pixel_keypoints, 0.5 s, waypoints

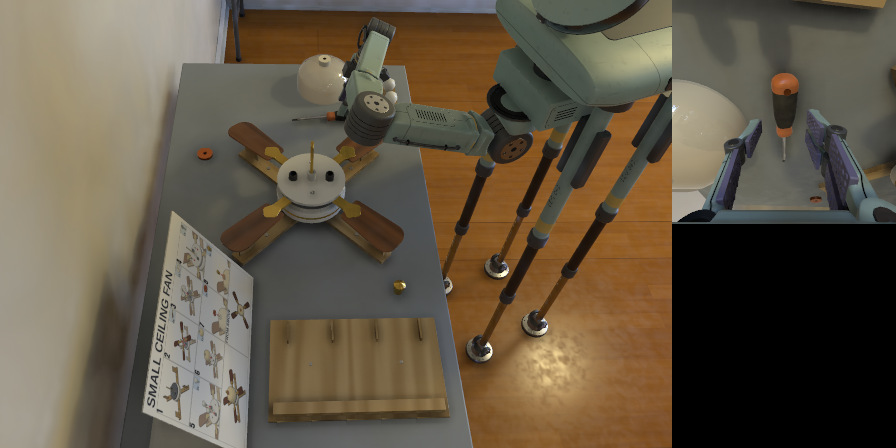R 26 -350 1786, -35 60 72, 13 79 -60, 55. Base. Camera 2042, 5 -61 -79

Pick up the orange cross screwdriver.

R522286515 B500500500
